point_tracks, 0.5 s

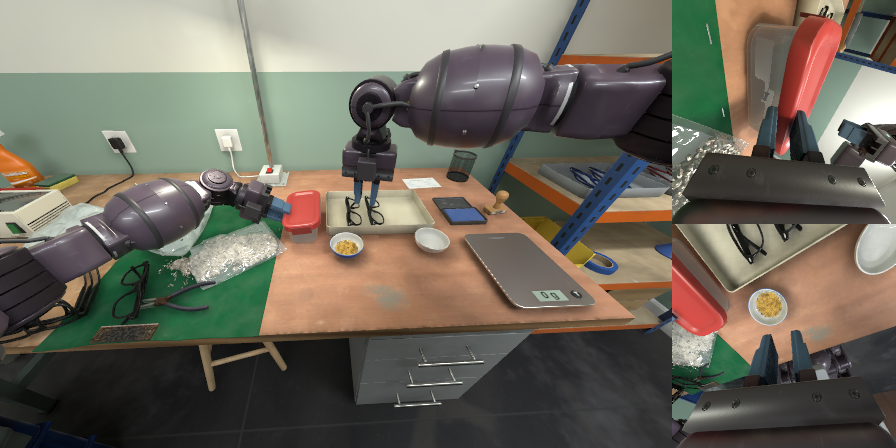R 63 -60 469, 0 78 63, 97 14 -18, 20. L -140 -31 603, 88 33 33, 46 -71 -53, 19. Camera 412, 0 -79 -62
0: (370.6, 135.6, 0.393)
1: (355.5, 193.2, 0.472)
2: (374.5, 195.5, 0.465)
10: (237.4, 194.6, 0.564)
11: (285.6, 205.9, 0.593)
12: (280.7, 216.5, 0.614)

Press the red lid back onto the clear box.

0: (370.5, 135.7, 0.394)
1: (355.5, 193.3, 0.472)
2: (374.5, 195.6, 0.465)
10: (238.8, 190.9, 0.558)
11: (284.7, 208.7, 0.598)
12: (281.5, 213.9, 0.608)
